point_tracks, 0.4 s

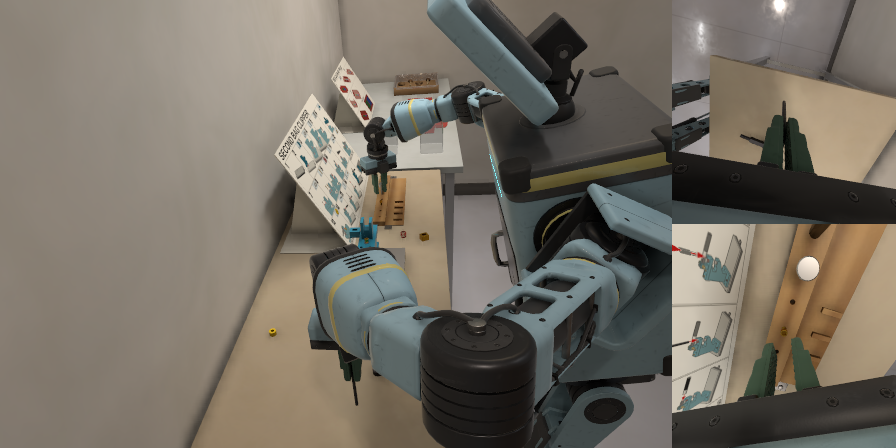R 150 -119 1658, 11 85 51, 93 -27 26, 19. L 27 246 814, 11 85 52, -98 2 19, 5. Base. Camera 851, -11 -85 -52
0: (377.0, 155.2, 1.596)
1: (374.1, 189.3, 1.653)
2: (384.4, 186.4, 1.663)
10: (344.1, 316.9, 0.752)
11: (344.2, 370.7, 0.816)
12: (358.8, 371.3, 0.811)
base: (0.000, 0.000, 0.000)

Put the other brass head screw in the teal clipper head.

0: (377.3, 159.2, 1.606)
1: (374.3, 192.9, 1.663)
2: (384.5, 190.0, 1.674)
10: (344.0, 316.8, 0.751)
11: (345.4, 370.7, 0.815)
12: (357.5, 371.2, 0.811)
